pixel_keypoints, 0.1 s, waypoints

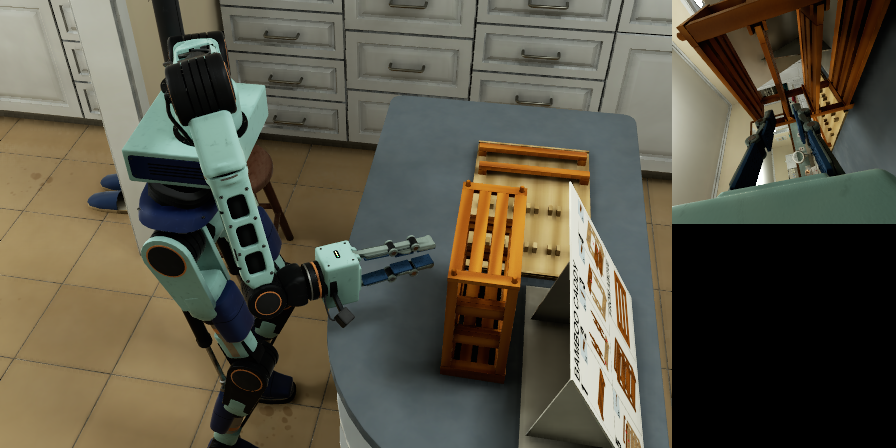R 146 52 1380, 95 -22 23, 1 75 67, 32. Base. Camera 1130, -4 -74 -67

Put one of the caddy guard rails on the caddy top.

R526521502587485522581519520 B500500500
